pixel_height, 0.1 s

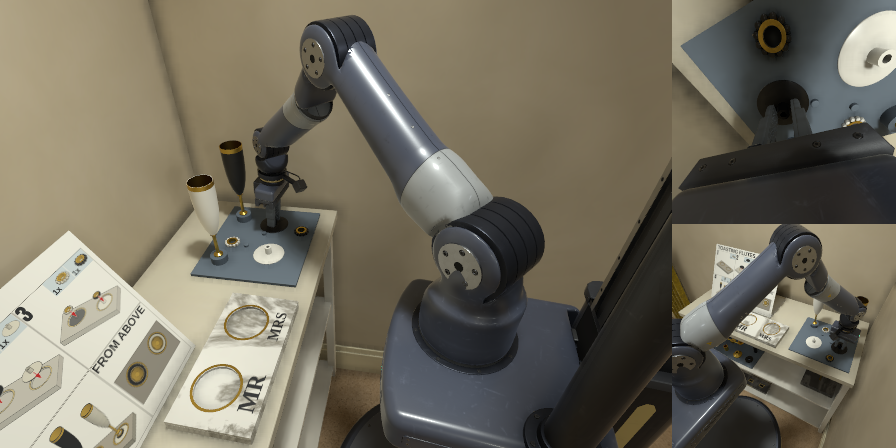R -174 609 841, -9 100 2, -27 0 -96, 22. Base. Camera 638, -1 60 80, 100 2 0

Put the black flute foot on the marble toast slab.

R273218029500500500478 B500500500
